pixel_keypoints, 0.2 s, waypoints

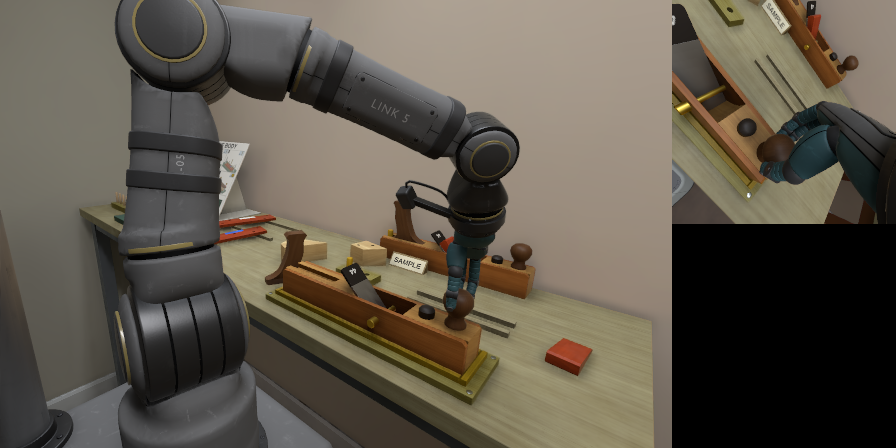R 168 106 487, -18 98 4, 52 7 85, 33, tips 14 15 104, 18 61 105, 3 61 105. Base. Camera 335, 3 -96 -27

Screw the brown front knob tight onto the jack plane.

R652489464609608531631614467t501518496i499489497m501493498 B500500500
